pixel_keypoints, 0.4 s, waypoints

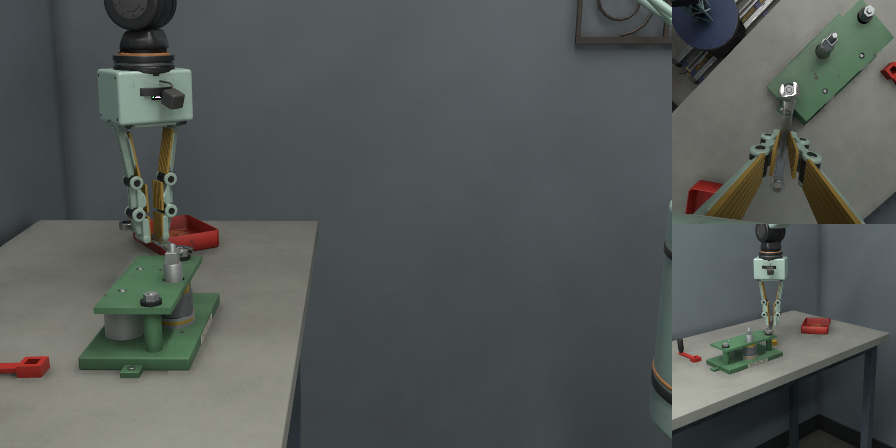R -287 2 1317, -1 97 24, -80 14 -58, 17. Base. Camera 440, 0 -97 -25

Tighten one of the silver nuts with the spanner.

R338384513350495507332497519 B500500500
